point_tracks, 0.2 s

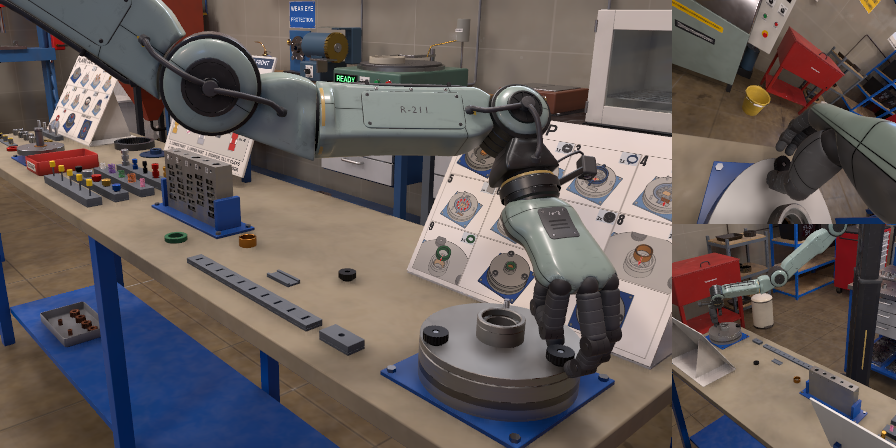R 254 136 716, 2 95 30, 23 29 -93, 36, tips 23 26 148, 31 79 149, 9 83 150, -14 50 71. Base. Camera 430, 0 -95 -31
0: (577.5, 243.9, 0.680)
1: (553.4, 335.8, 0.742)
2: (582.0, 359.8, 0.690)
3: (0.023, 0.026, 0.148)
4: (0.031, 0.079, 0.149)
5: (0.009, 0.083, 0.150)
6: (-0.014, 0.050, 0.071)
base: (0.000, 0.000, 0.000)

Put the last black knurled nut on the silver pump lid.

0: (577.6, 243.8, 0.680)
1: (551.6, 334.0, 0.746)
2: (584.5, 361.6, 0.686)
3: (0.020, 0.023, 0.148)
4: (0.030, 0.086, 0.150)
5: (0.008, 0.087, 0.150)
6: (-0.014, 0.049, 0.077)
